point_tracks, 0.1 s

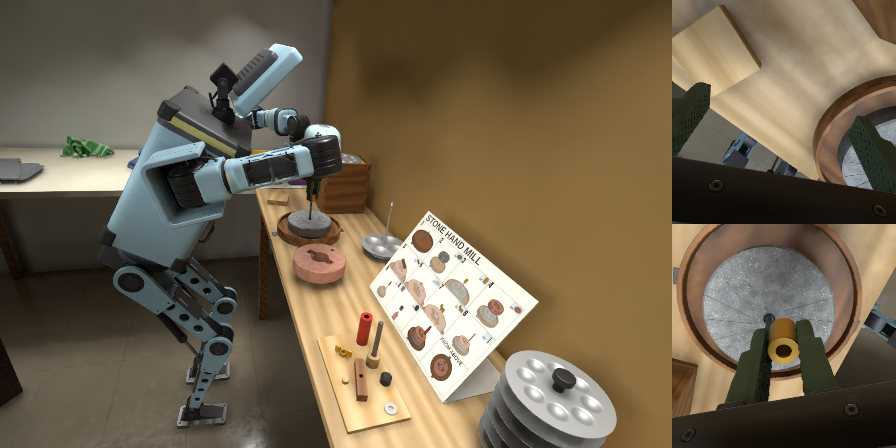R -86 -101 1296, -12 89 45, -67 27 -70, 21. L -173 -218 1517, -11 89 45, 74 38 -56, 110. Base. Camera 1476, 11 -89 -45
0: (314.5, 164.0, 1.242)
1: (315.4, 194.3, 1.311)
2: (307.5, 196.6, 1.282)
10: (296.3, 144.6, 1.463)
11: (305.1, 176.7, 1.481)
12: (284.8, 167.8, 1.554)
base: (0.000, 0.000, 0.000)

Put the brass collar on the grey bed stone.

0: (313.5, 161.9, 1.260)
1: (312.6, 192.4, 1.321)
2: (308.7, 193.5, 1.307)
10: (296.2, 144.6, 1.463)
11: (305.1, 176.7, 1.480)
12: (284.7, 167.8, 1.554)
